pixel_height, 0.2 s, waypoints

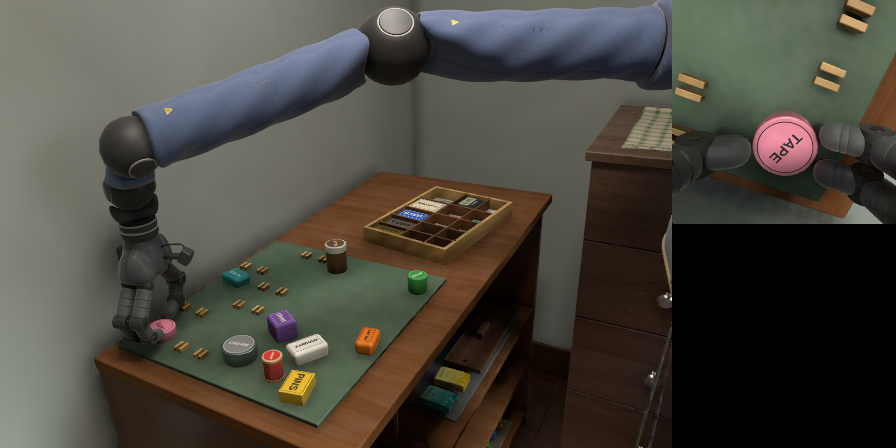R -344 570 894, 0 100 0, -26 0 -97, 47, tips 0 -36 158, 15 34 160, -15 34 160. Camera 597, -3 40 91, 100 7 0

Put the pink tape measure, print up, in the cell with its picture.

R160326027500500500495t500504500i500495500m500495500
